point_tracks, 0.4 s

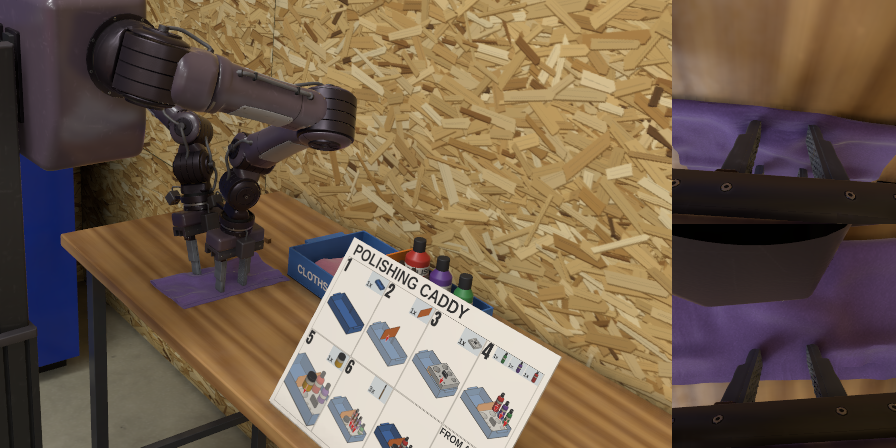R -211 117 1806, -13 89 44, 75 -20 63, 44. L -267 87 1858, 12 98 16, 75 -19 63, 45. Base. Camera 846, 8 -92 -39
0: (235.1, 228.4, 1.753)
1: (217.4, 285.0, 1.786)
2: (243.1, 277.2, 1.826)
10: (198.5, 208.1, 1.838)
11: (219.7, 261.3, 1.878)
12: (193.6, 268.3, 1.837)
base: (0.000, 0.000, 0.000)

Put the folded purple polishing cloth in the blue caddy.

0: (235.0, 229.7, 1.754)
1: (218.5, 285.8, 1.789)
2: (241.8, 278.8, 1.825)
10: (198.5, 208.7, 1.839)
11: (218.3, 262.4, 1.876)
12: (195.0, 268.5, 1.840)
